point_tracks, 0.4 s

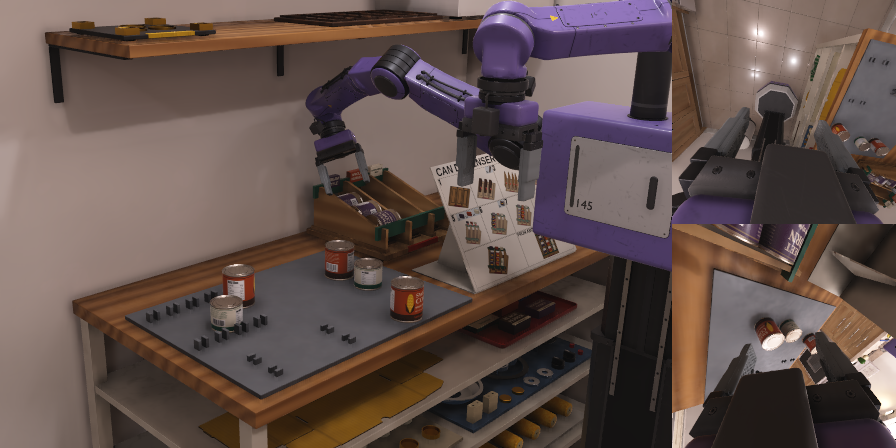R 27 -97 1953, 26 95 -19, 93 -30 -23, 86. L 230 -58 1170, -1 95 32, -70 -23 67, 94. Base. Camera 1599, 1 -95 -31
0: (333.0, 136.8, 1.975)
1: (325.8, 189.7, 1.965)
2: (366.5, 175.9, 1.941)
10: (500.4, 100.1, 1.132)
11: (462.2, 175.3, 1.208)
12: (528.3, 190.9, 1.131)
base: (0.000, 0.000, 0.000)

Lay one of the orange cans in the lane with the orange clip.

0: (335.2, 150.5, 1.969)
1: (320.5, 190.2, 1.891)
2: (365.0, 185.3, 1.902)
10: (500.2, 99.9, 1.132)
11: (462.1, 175.1, 1.208)
12: (528.1, 190.7, 1.132)
